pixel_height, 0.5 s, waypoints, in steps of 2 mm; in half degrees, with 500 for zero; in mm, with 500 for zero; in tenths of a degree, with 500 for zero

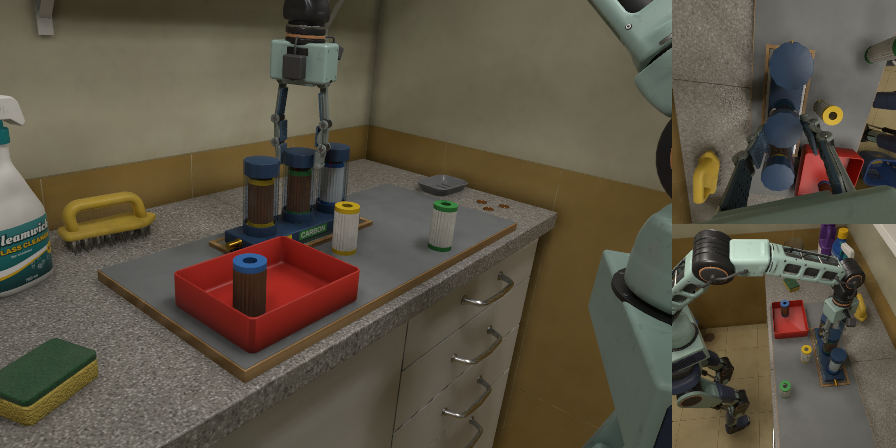R -45 230 912, 0 100 1, 94 0 -33, 56. Base. Camera 1268, 3 36 93, 100 -7 0

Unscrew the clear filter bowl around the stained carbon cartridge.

R300153519499381498491 B500500500
